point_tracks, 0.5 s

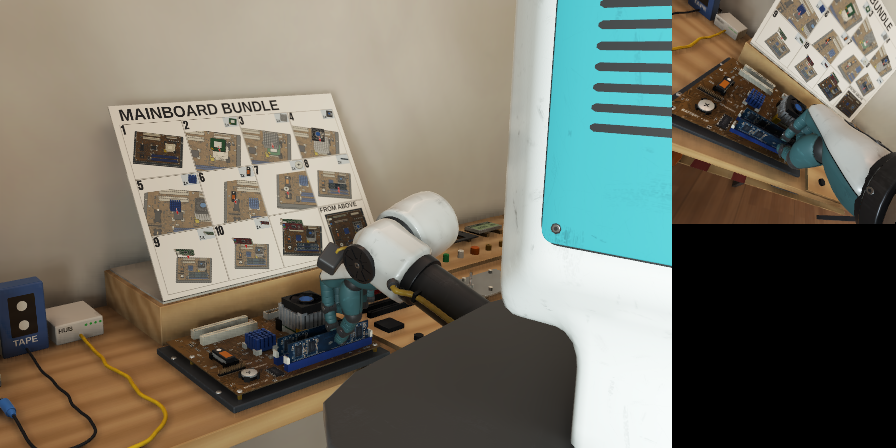R 4 147 949, -9 91 39, -54 -38 75, 0, tips 14 45 122, 16 55 126, 7 45 63, -10 43 56, -22 42 51. Base. Camera 432, 1 -97 -26
0: (347.2, 252.6, 0.902)
1: (342.4, 338.1, 0.941)
2: (334.2, 330.6, 0.956)
3: (0.014, 0.045, 0.122)
4: (0.016, 0.055, 0.126)
5: (0.007, 0.045, 0.063)
6: (-0.010, 0.043, 0.056)
7: (-0.022, 0.042, 0.051)
base: (0.000, 0.000, 0.000)

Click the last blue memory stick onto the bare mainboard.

0: (347.5, 247.6, 0.903)
1: (342.7, 333.3, 0.943)
2: (334.5, 325.9, 0.958)
3: (0.014, 0.040, 0.122)
4: (0.016, 0.059, 0.125)
5: (0.007, 0.045, 0.062)
